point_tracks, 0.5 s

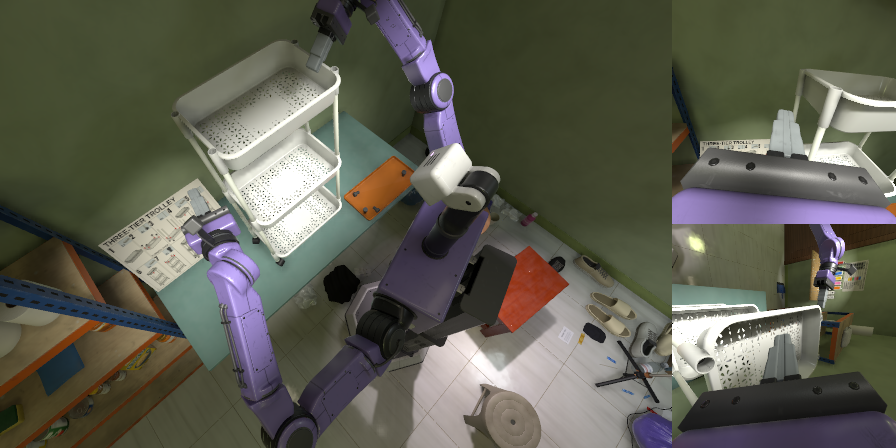R -50 -364 687, -45 86 25, -31 12 -94, 0. L -302 -58 647, -54 -73 42, 84 -46 27, 0. Base. Camera 1259, -2 -44 -90
0: (336.6, 9.2, 0.656)
1: (314.6, 65.3, 0.696)
2: (311.2, 61.9, 0.677)
10: (215.5, 237.7, 0.597)
11: (199.2, 193.8, 0.650)
12: (190.1, 197.9, 0.644)
base: (0.000, 0.000, 0.000)

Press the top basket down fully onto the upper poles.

0: (337.4, 6.6, 0.686)
1: (316.1, 58.8, 0.707)
2: (310.7, 53.2, 0.691)
10: (192.9, 215.0, 0.554)
11: (170.7, 180.5, 0.615)
12: (161.8, 186.1, 0.609)
